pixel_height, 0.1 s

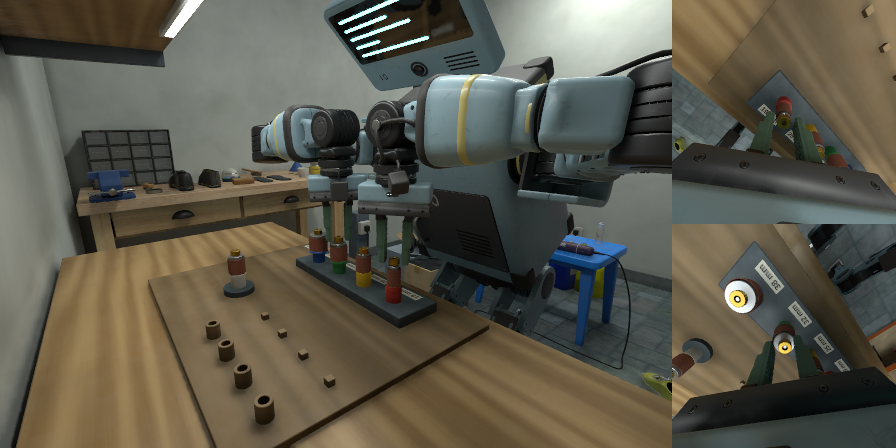R -1 197 667, 0 100 0, 99 0 12, 27. L 92 197 535, 0 100 0, -94 0 35, 27. Base. Camera 308, -1 25 97, 100 3 0

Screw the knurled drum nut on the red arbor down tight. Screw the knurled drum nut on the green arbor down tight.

R337234111500460500483 L393255111500443500500
